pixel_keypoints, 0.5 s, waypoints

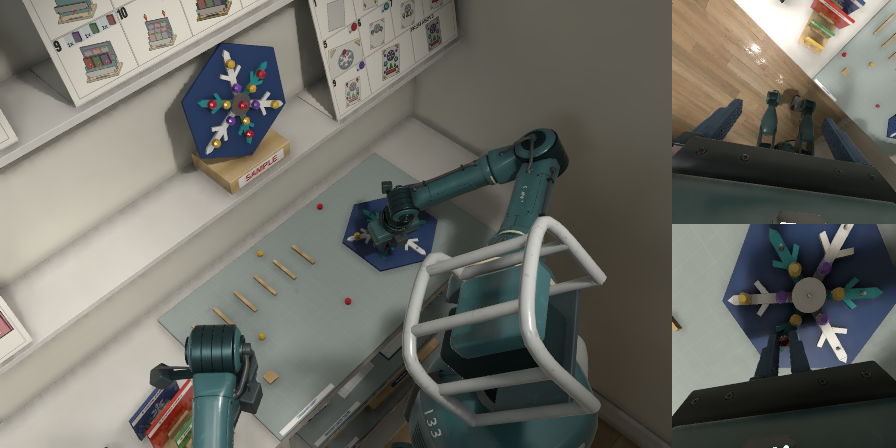R 119 48 1653, -11 43 89, 90 -35 28, 15. L -147 288 1015, 1 63 77, 27 -75 61, 110. Base. Camera 1354, -1 -64 -77

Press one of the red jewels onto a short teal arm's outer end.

R558501506545535507552531504 B500500500
